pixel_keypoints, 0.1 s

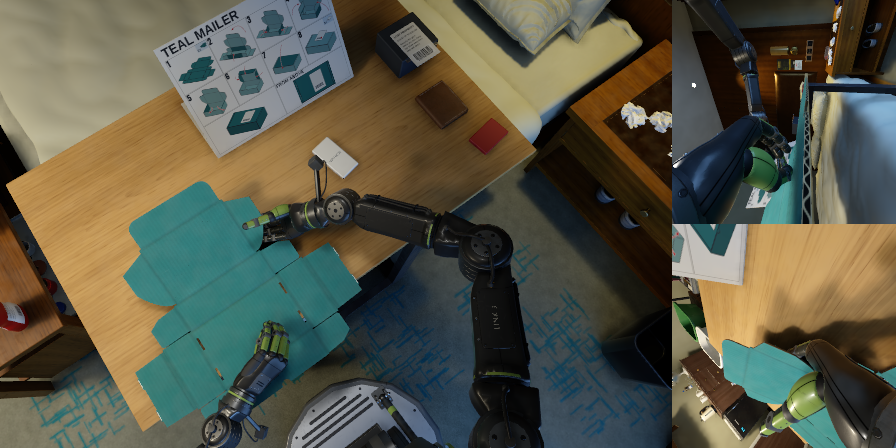R -191 2 1070, -95 28 -14, -15 -2 99, 96, tips 15 -11 123, 21 105 125, 4 104 125, -12 105 122, -27 102 104. L -145 243 1084, -7 -70 71, -84 43 33, 16, tips 10 -33 123, 21 -64 125, 4 -64 126, -12 -65 122, -28 -67 109. Base. Camera 1125, 1 -30 -95

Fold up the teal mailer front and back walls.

R467482491417514486413502484t500500500i500499500m500500500r500500500l499500500 L433735508426667510443656506t521513502i500500500m500500500r500500500l500500500
